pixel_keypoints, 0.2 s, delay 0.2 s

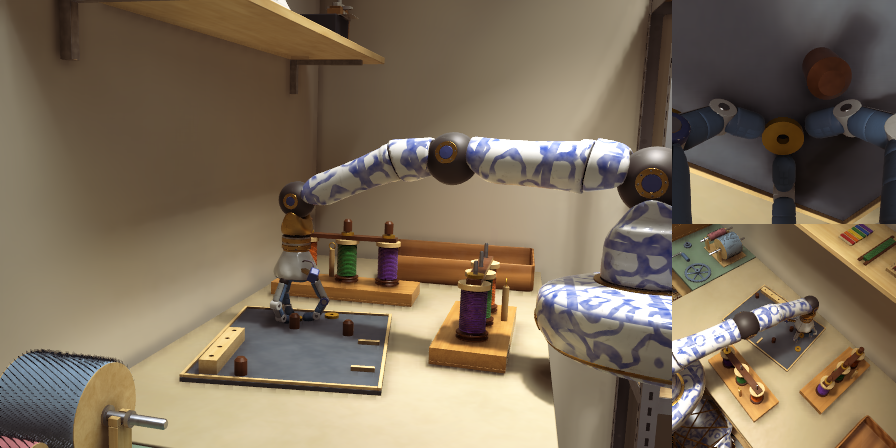R -85 199 1406, -3 99 14, -100 -4 7, 33, tips 0 -24 132, 22 12 132, -22 12 132. Base. Camera 1189, 2 -99 -14

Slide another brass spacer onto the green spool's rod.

R459558500468644500449642500t500504500i493497500m506497500 B500500500
